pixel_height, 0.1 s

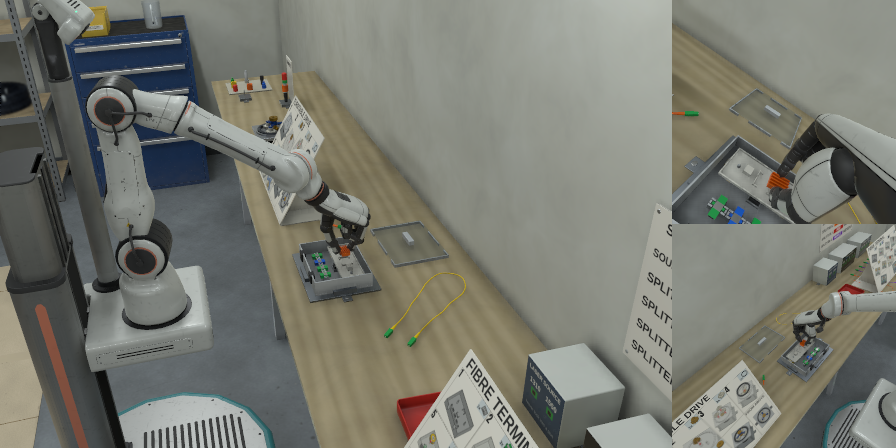R -9 866 1450, -5 99 9, 95 1 31, 7, tips 21 46 176, 22 84 178, 9 64 89, -14 60 80, -31 59 72. Base. Camera 952, -2 48 88, 100 4 0

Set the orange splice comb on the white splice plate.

R344245077500506499493t501510497i501492497m500500500r499500500l501500500 B500500500
